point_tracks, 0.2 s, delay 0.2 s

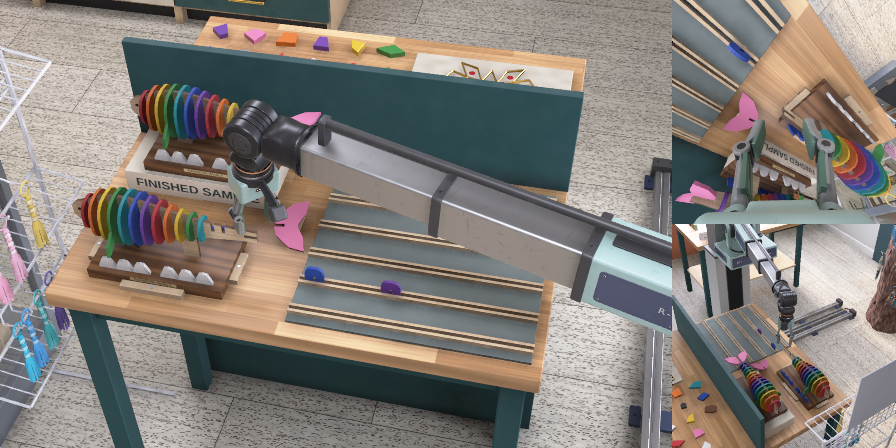R -141 -9 1788, -4 61 79, -86 38 -34, 48. Base. Camera 1384, -4 -71 -70
0: (252.2, 173.1, 1.693)
1: (270.8, 210.7, 1.800)
2: (236.2, 225.4, 1.777)
base: (0.000, 0.000, 0.000)

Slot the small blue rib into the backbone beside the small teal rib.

0: (274.5, 178.8, 1.692)
1: (298.0, 222.9, 1.787)
2: (259.5, 229.0, 1.780)
